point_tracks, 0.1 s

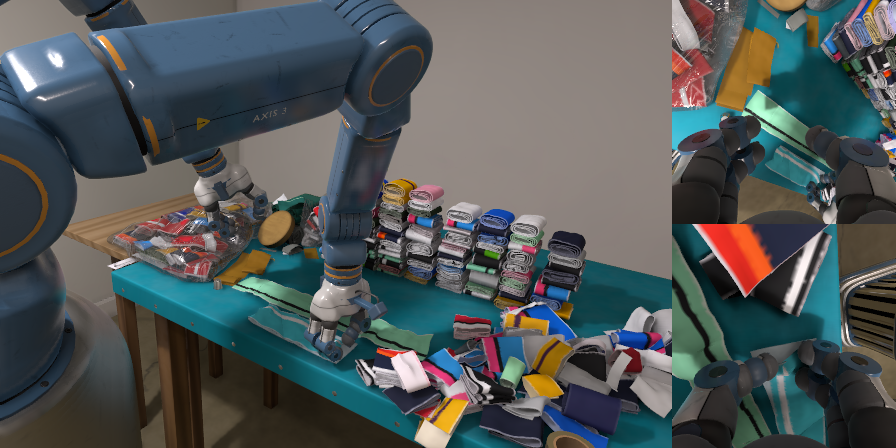R 8 194 799, -2 94 35, -77 21 -61, 16, tips 0 -17 111, 15 22 114, -15 22 114. L -186 -13 948, 35 77 54, 91 -40 -2, 40, tips 0 32 116, 15 -31 117, -15 -30 118. Camera 1231, 5 -94 -33
0: (341.8, 274.5, 0.757)
1: (348.0, 335.4, 0.810)
2: (331.5, 343.1, 0.787)
3: (0.000, -0.017, 0.111)
4: (0.015, 0.022, 0.114)
5: (-0.015, 0.022, 0.114)
10: (211.4, 166.0, 0.884)
11: (254.7, 210.2, 0.948)
12: (227.2, 222.4, 0.949)
13: (0.000, 0.032, 0.116)
14: (0.015, -0.031, 0.117)
15: (-0.015, -0.030, 0.118)

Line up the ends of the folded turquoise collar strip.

0: (341.8, 274.6, 0.757)
1: (347.1, 335.9, 0.809)
2: (332.6, 342.7, 0.789)
3: (0.000, -0.016, 0.112)
4: (0.015, 0.019, 0.114)
5: (-0.015, 0.019, 0.114)
10: (211.4, 166.0, 0.884)
11: (254.8, 210.1, 0.948)
12: (227.1, 222.4, 0.949)
